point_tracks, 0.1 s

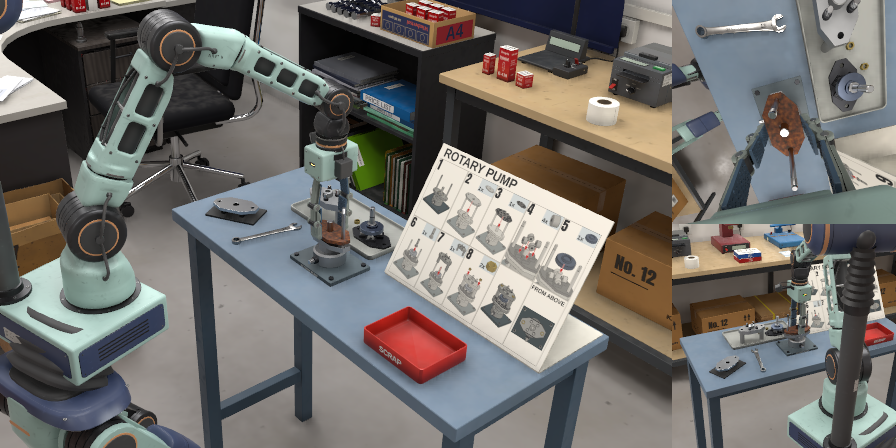R -13 -1 1796, -2 87 49, 78 -30 55, 58. Base. Camera 981, 2 -87 -49
0: (329.8, 171.6, 1.736)
1: (314.4, 228.2, 1.774)
2: (343.1, 217.3, 1.817)
base: (0.000, 0.000, 0.000)

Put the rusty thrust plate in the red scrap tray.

0: (330.4, 159.3, 1.723)
1: (317.2, 215.7, 1.764)
2: (341.7, 206.6, 1.801)
